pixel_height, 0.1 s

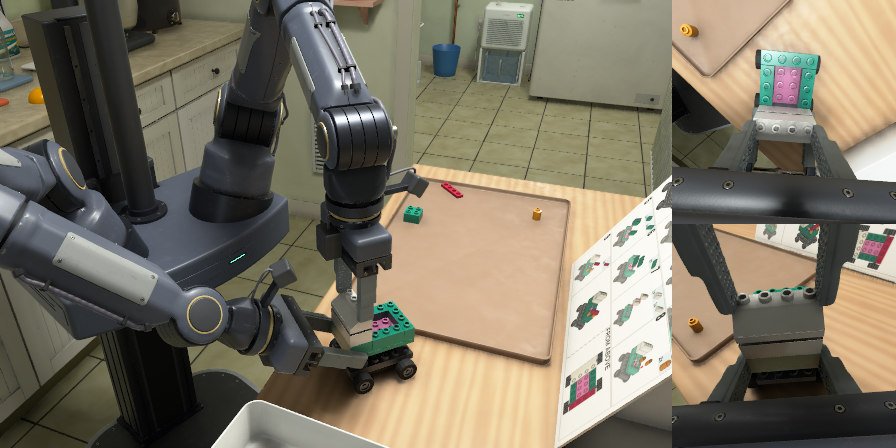R 5 552 619, 80 49 34, 39 0 -92, 63. L 17 479 624, 0 100 0, 40 0 -92, 56. Base. Camera 609, -1 51 86, 100 1 0

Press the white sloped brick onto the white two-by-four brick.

R344343055500500501490 L353302120500500500490 B500500500
